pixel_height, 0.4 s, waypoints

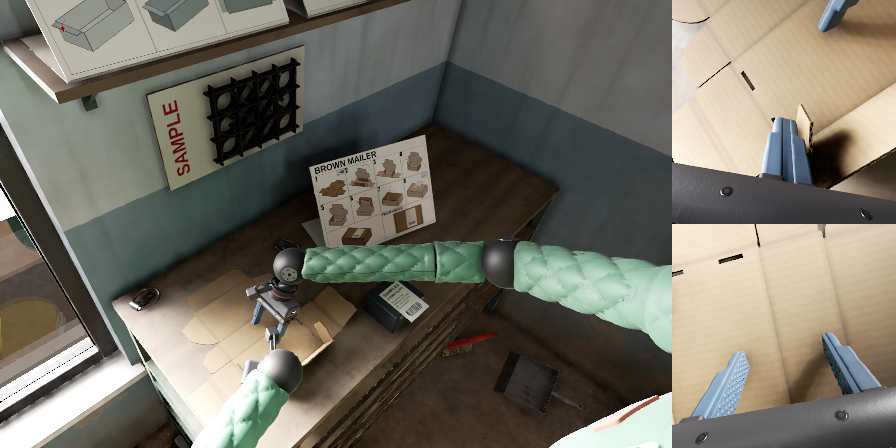R -111 1008 631, -30 91 -30, -71 0 71, 72. L -104 987 486, -25 89 37, 96 28 -3, 0. Base. Camera 1026, 5 69 72, 100 -7 0

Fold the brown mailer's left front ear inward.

R265332006500501500499 L269378032507473480500 B500500500
